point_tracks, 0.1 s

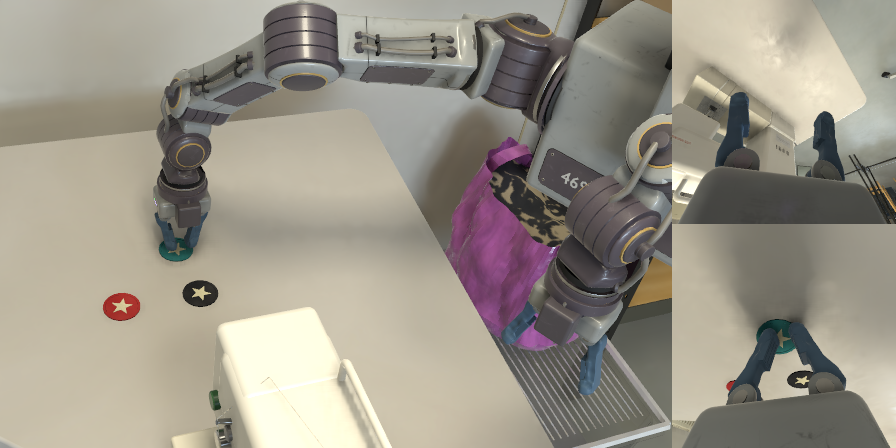R -227 21 1303, -14 74 66, 92 -14 35, 12. L 211 129 875, -13 74 66, 76 51 -41, 72. Base. Camera 925, 13 -74 -66
0: (181.8, 173.8, 1.225)
1: (168.9, 239.2, 1.298)
2: (190.6, 235.9, 1.309)
10: (589.2, 268.4, 0.796)
11: (590.9, 381.4, 0.856)
12: (510.6, 328.4, 0.894)
base: (0.000, 0.000, 0.000)

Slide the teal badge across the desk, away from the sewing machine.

0: (186.4, 173.7, 1.232)
1: (173.5, 238.5, 1.306)
2: (195.5, 235.1, 1.317)
10: (590.5, 268.1, 0.797)
11: (592.2, 380.9, 0.857)
12: (511.9, 328.0, 0.895)
